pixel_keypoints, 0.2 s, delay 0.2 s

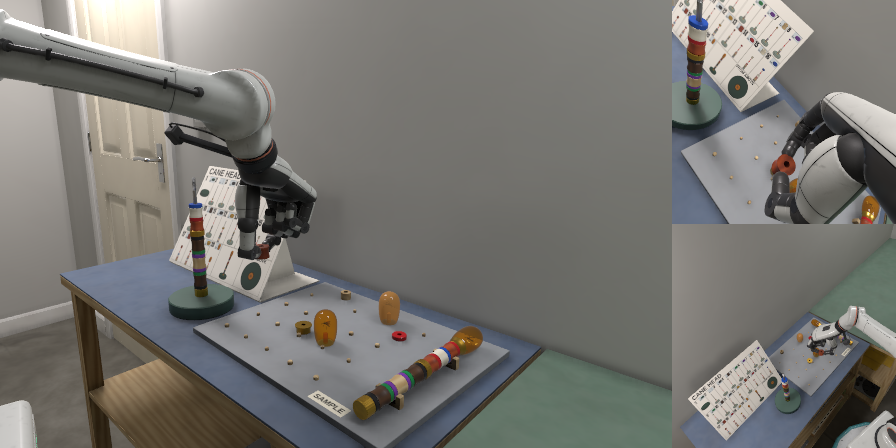R -127 56 816, -9 96 26, 35 -21 91, 11, tips 24 42 154, 25 86 156, 9 64 89, -14 60 79, -31 59 72. Base. Camera 429, 0 -97 -24

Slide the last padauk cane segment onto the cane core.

R406381573400479575404476563t500505499i501494498m500500500r500501499l501500500 B500500500
